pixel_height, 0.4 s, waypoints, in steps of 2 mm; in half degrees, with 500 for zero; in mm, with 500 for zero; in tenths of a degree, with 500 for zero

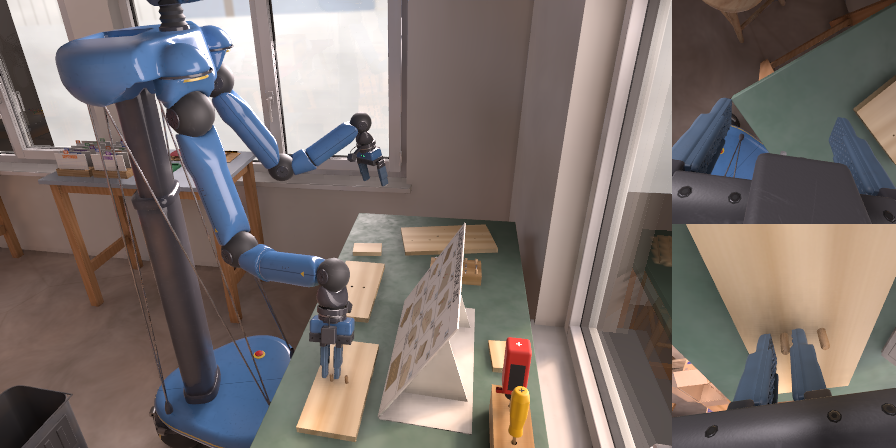R -58 811 849, -7 92 -38, 98 0 -19, 17. L 105 696 1706, 20 98 3, 60 -10 -80, 94. Base. Camera 1648, -3 46 89, 100 6 0

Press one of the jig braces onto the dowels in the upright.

R330363430500500500500 L374192464502522506486 B500500500
